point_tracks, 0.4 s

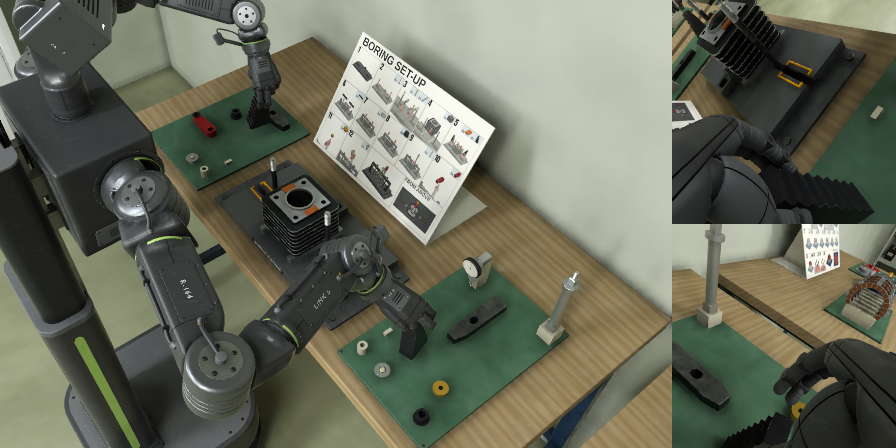R 140 158 1220, 22 38 90, 79 47 -40, 42, tips 12 12 104, 20 67 105, 5 66 105, -8 34 55, -18 33 50. L -182 -300 1623, -8 50 86, -39 -81 43, 24, tips 13 -21 104, 20 -58 105, 6 -58 105, -8 -36 47, -18 -35 43. Base. Camera 1162, 0 -65 -76
0: (403.9, 291.2, 1.113)
1: (398.7, 301.9, 1.233)
2: (427.2, 319.9, 1.208)
3: (0.012, 0.012, 0.104)
4: (0.020, 0.067, 0.105)
5: (0.005, 0.066, 0.105)
6: (-0.008, 0.034, 0.055)
7: (-0.018, 0.033, 0.050)
10: (258.2, 62.1, 1.519)
11: (255.8, 90.8, 1.632)
12: (262.2, 104.3, 1.613)
13: (0.013, -0.021, 0.104)
14: (0.020, -0.058, 0.105)
15: (0.006, -0.058, 0.105)
16: (-0.008, -0.036, 0.047)
17: (-0.018, -0.035, 0.043)
base: (0.000, 0.000, 0.000)

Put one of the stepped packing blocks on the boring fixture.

0: (403.8, 291.5, 1.113)
1: (398.6, 302.1, 1.233)
2: (427.2, 320.2, 1.208)
5: (0.005, 0.067, 0.105)
6: (-0.008, 0.033, 0.055)
7: (-0.018, 0.033, 0.051)
10: (261.3, 66.8, 1.492)
11: (255.3, 99.5, 1.598)
12: (262.9, 107.5, 1.588)
13: (0.015, -0.050, 0.093)
14: (0.018, -0.043, 0.101)
15: (0.005, -0.043, 0.099)
16: (-0.008, -0.035, 0.048)
